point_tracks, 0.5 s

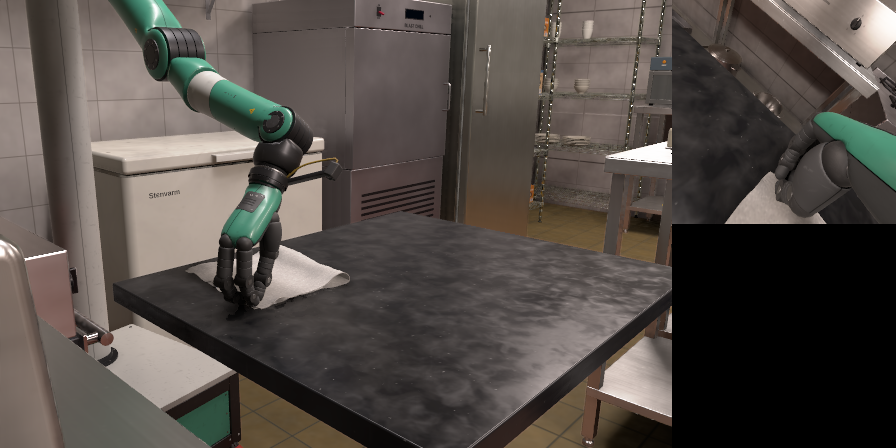R -129 109 936, 0 96 29, -51 24 -82, 0, tips 22 51 150, 30 70 152, 6 72 153. Camera 1116, 0 -97 -25
0: (250.1, 218.9, 0.902)
1: (256.8, 290.0, 0.945)
2: (248.8, 294.3, 0.928)
3: (0.022, 0.051, 0.150)
4: (0.030, 0.070, 0.152)
5: (0.006, 0.072, 0.153)

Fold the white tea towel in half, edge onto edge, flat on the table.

0: (249.3, 219.1, 0.901)
1: (256.0, 290.1, 0.944)
2: (248.0, 294.5, 0.927)
3: (0.022, 0.054, 0.150)
4: (0.030, 0.068, 0.152)
5: (0.006, 0.070, 0.153)
